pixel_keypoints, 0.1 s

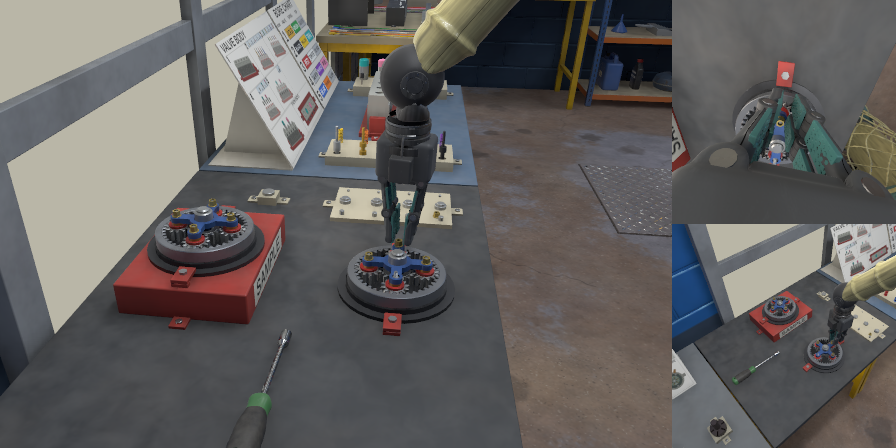R 101 4 916, -1 88 47, 95 15 -26, 15. Base. Camera 509, 0 -88 -47

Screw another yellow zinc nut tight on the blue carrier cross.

R562394501547504492568501509 B500500500
